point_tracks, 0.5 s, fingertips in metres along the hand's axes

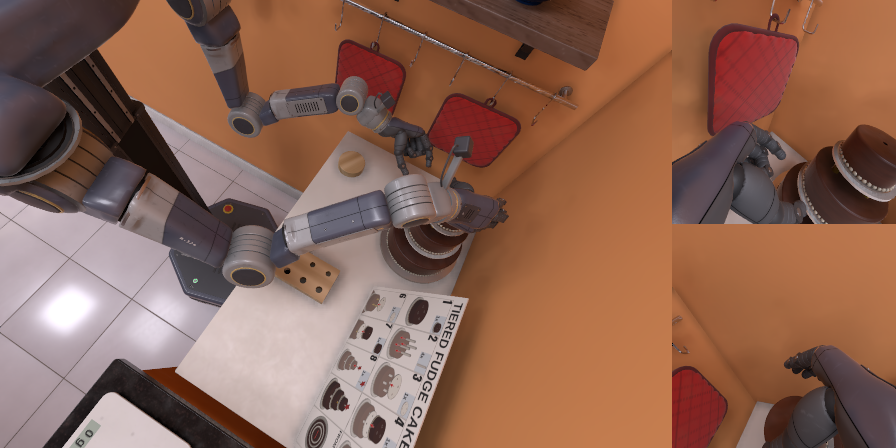R 284 -67 626, 33 -37 87, 86 49 -12, 96, tips 15 -12 123, 21 105 124, 4 107 125, -13 107 122, -28 104 102. L 207 -147 779, 30 92 25, -90 36 -26, 35, tips 15 -12 125, 15 -82 125, 6 -43 74, -10 -40 66, -21 -39 59. Base. Camera 851, 10 -39 -92
0: (478.1, 210.1, 0.521)
1: (447.8, 177.2, 0.632)
2: (499.7, 204.2, 0.619)
3 thumb: (0.015, -0.012, 0.123)
4 index: (0.021, 0.105, 0.124)
5 middle: (0.004, 0.107, 0.125)
6 ring: (-0.013, 0.107, 0.122)
7 little: (-0.028, 0.104, 0.102)
10: (404.6, 118.2, 0.749)
11: (406.8, 168.9, 0.772)
12: (424.8, 162.2, 0.786)
13 thumb: (0.015, -0.012, 0.125)
14 index: (0.015, -0.082, 0.125)
15 middle: (0.006, -0.043, 0.074)
16 ring: (-0.010, -0.040, 0.066)
17 little: (-0.021, -0.039, 0.059)
base: (0.000, 0.000, 0.000)

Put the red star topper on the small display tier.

0: (478.0, 210.1, 0.522)
1: (453.4, 180.3, 0.631)
2: (493.7, 201.1, 0.621)
4 index: (0.016, 0.106, 0.124)
5 middle: (0.006, 0.043, 0.076)
6 ring: (-0.010, 0.040, 0.074)
7 little: (-0.021, 0.039, 0.076)
10: (404.6, 118.2, 0.748)
11: (406.8, 168.9, 0.772)
12: (424.7, 162.2, 0.786)
14 index: (0.015, -0.081, 0.125)
15 middle: (0.006, -0.043, 0.075)
